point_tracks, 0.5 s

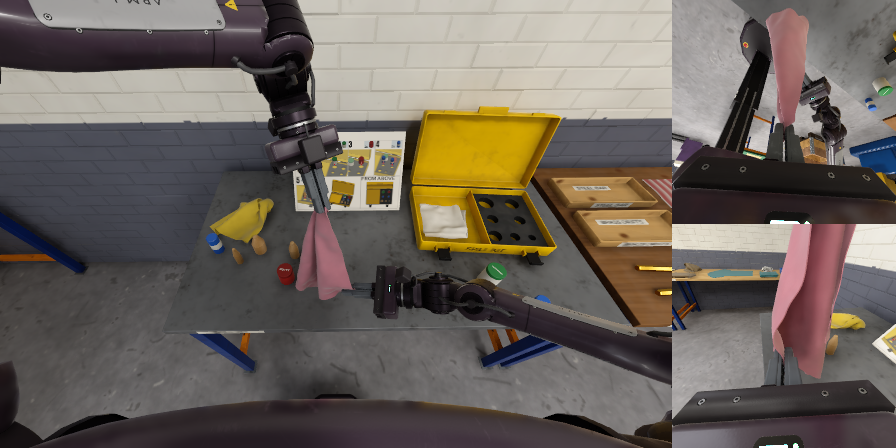R 28 161 632, -93 5 36, 16 -84 52, 2. L -25 -34 453, 27 89 36, 85 -40 34, 3. Base. Head 0 52. Camera 798, 0 -62 -79
0: (396.6, 291.2, 0.588)
1: (345.8, 293.4, 0.626)
2: (347.0, 284.6, 0.637)
10: (298.5, 133.6, 0.409)
11: (326.1, 201.2, 0.456)
12: (314.8, 206.0, 0.449)
base: (0.000, 0.000, 0.000)
head: (0.000, 0.899)

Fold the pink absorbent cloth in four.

0: (404.5, 283.6, 0.574)
1: (354.5, 284.1, 0.629)
2: (355.9, 276.0, 0.637)
10: (276.1, 136.4, 0.418)
11: (316.2, 195.4, 0.471)
12: (306.5, 203.1, 0.460)
